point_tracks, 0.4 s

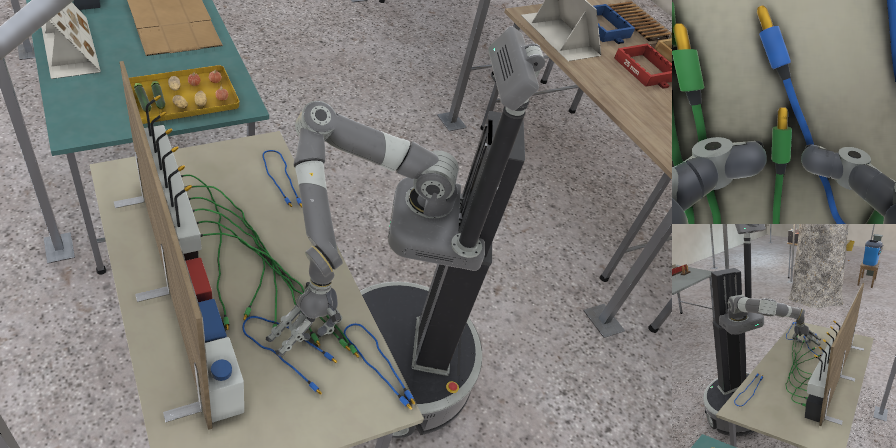R -65 326 1941, -12 85 52, -85 18 -49, 25, tips 0 -25 158, 30 123 159, 0 23 160, -30 125 157. Base. Camera 2454, 9 -68 -73
0: (316.8, 302.8, 1.879)
1: (319.3, 333.4, 1.952)
2: (305.6, 337.5, 1.930)
3: (0.000, -0.025, 0.158)
4: (0.030, 0.123, 0.159)
5: (0.000, 0.023, 0.160)
6: (-0.030, 0.125, 0.157)
base: (0.000, 0.000, 0.000)

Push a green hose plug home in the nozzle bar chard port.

0: (316.8, 303.8, 1.883)
1: (317.7, 334.8, 1.954)
2: (306.9, 338.0, 1.936)
3: (0.000, -0.020, 0.158)
4: (0.030, 0.126, 0.156)
5: (0.000, 0.018, 0.160)
